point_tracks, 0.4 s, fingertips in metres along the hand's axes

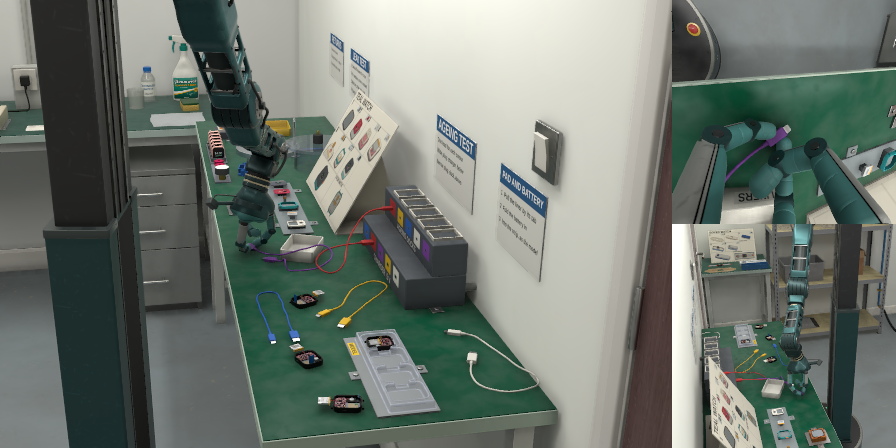R -197 44 2051, -9 77 64, 37 -57 74, 17, tips 0 -20 146, -18 -11 99, -9 5 149. Base. Camera 775, 1 -94 -35
0: (251.7, 201.6, 1.975)
1: (246.6, 246.6, 2.038)
2: (253.6, 237.3, 2.065)
3 thumb: (0.000, -0.020, 0.146)
4 index: (-0.018, -0.011, 0.099)
5 middle: (-0.009, 0.005, 0.149)
base: (0.000, 0.000, 0.000)

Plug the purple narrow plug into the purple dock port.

0: (251.3, 201.5, 1.973)
1: (244.9, 247.8, 2.031)
2: (253.7, 236.3, 2.065)
3 thumb: (0.000, -0.020, 0.147)
4 index: (-0.019, -0.011, 0.099)
5 middle: (-0.021, 0.012, 0.150)
